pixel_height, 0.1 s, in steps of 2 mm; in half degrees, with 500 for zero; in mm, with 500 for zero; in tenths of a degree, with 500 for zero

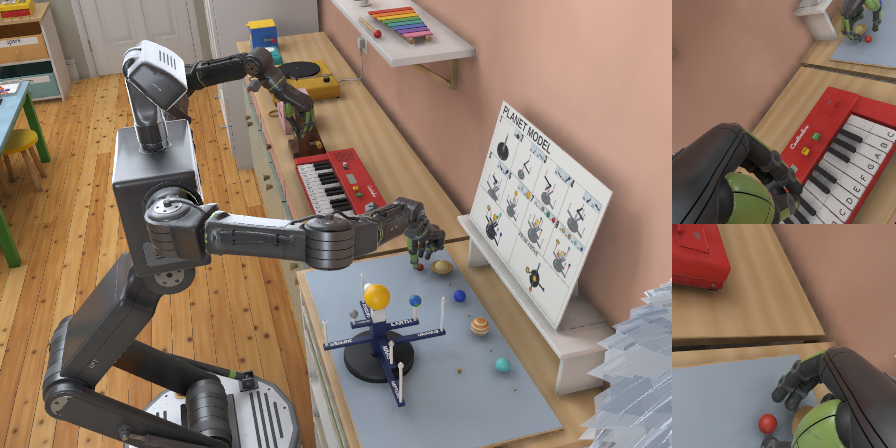R 157 978 1333, 0 100 0, 53 0 85, 32, tips 14 24 124, 24 70 125, 6 71 125, -10 40 66, -21 39 59. L -141 787 1691, 0 100 0, -98 0 20, 0, tips 15 -43 124, 24 -51 125, 5 -51 125, -10 -41 61, -22 -40 55. Base. Camera 1802, -3 54 84, 100 5 0

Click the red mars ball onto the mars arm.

R419262406t500500500i500500500m500500500l500500500 L299132507500500500501t500497499i500502500m501502499r500500500l501500499
